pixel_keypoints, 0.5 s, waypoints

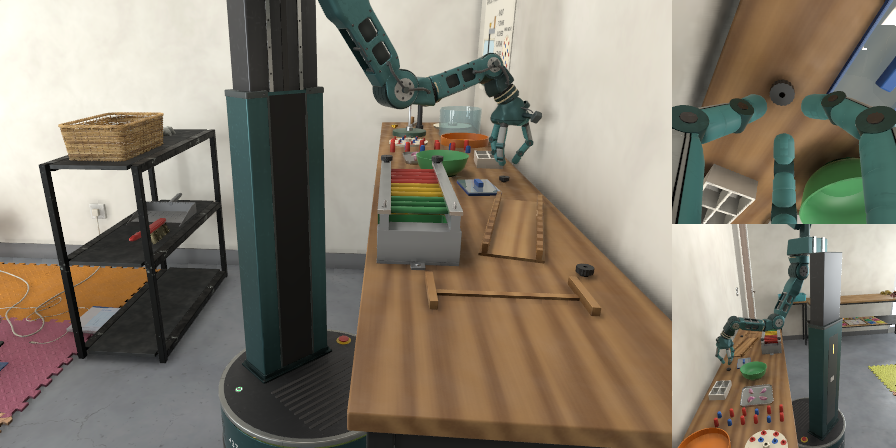R 456 -177 1363, 0 94 33, -99 -3 10, 33, tips 0 -25 152, 22 12 152, -21 12 152. Base. Camera 355, -1 -94 -33

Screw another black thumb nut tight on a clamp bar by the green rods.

R671361511677427511654427511i500500500m500500500 B500500500
